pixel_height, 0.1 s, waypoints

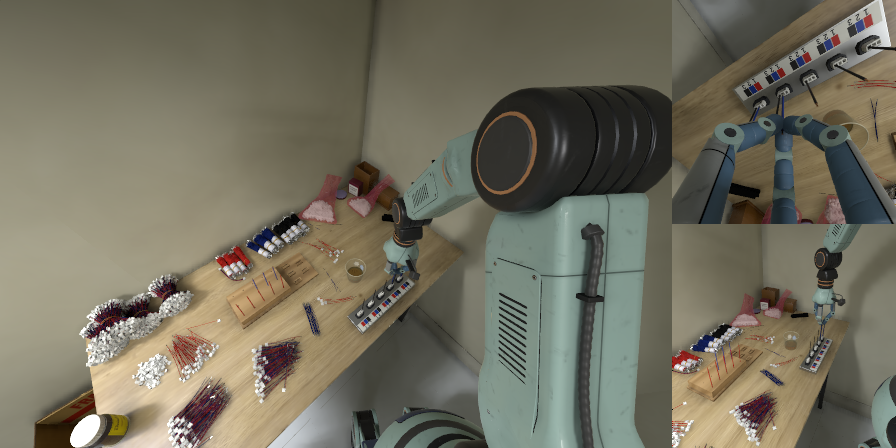R 183 654 382, 3 100 -2, -94 4 34, 0, tips 0 -9 147, 5 3 146, -6 3 146. Base. Camera 796, 0 76 66, 100 0 0

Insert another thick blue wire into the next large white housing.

R394270132t500506497i493496497m507496496 B501500500
